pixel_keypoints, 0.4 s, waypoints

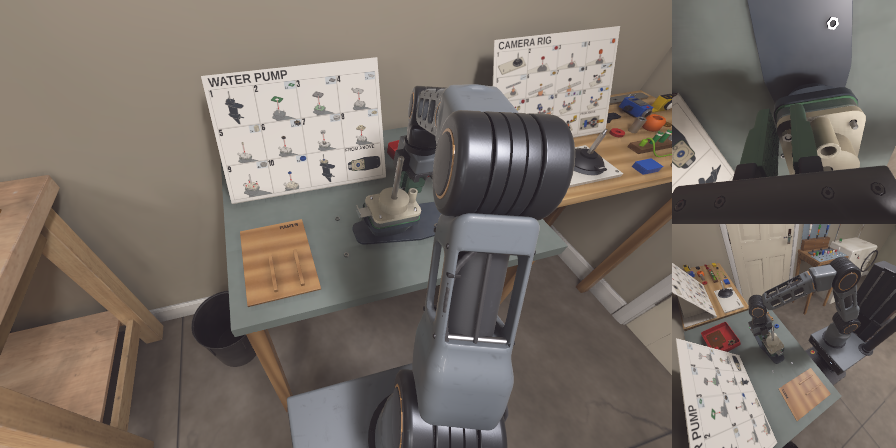R 171 -88 733, -2 68 73, 27 71 -65, 15. Base. Head -14 49. Camera 590, 0 -66 -75

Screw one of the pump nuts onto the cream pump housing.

R582369508564434501578442513
